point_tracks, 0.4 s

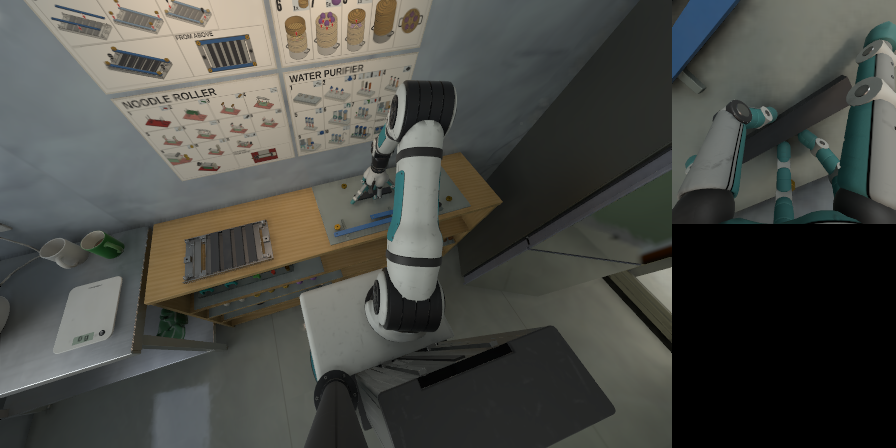R 169 -146 1026, 0 51 86, -28 -82 49, 38, tips 0 -27 147, 111 -36 131, 16 22 146, -16 22 146, -111 -36 131. Base. Camera 1631, 0 -51 -86
0: (375.9, 172.6, 0.923)
1: (374.2, 195.9, 1.012)
2: (369.6, 186.5, 1.041)
3: (0.000, -0.027, 0.147)
4: (0.111, -0.036, 0.131)
5: (0.016, 0.022, 0.146)
6: (-0.016, 0.022, 0.146)
7: (-0.111, -0.036, 0.131)
base: (0.000, 0.000, 0.000)

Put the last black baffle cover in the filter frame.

0: (375.9, 172.7, 0.923)
1: (373.3, 194.2, 1.017)
2: (370.3, 188.1, 1.036)
3: (0.000, -0.019, 0.146)
4: (0.113, -0.037, 0.129)
5: (0.011, 0.016, 0.145)
6: (-0.012, 0.016, 0.146)
7: (-0.112, -0.036, 0.130)
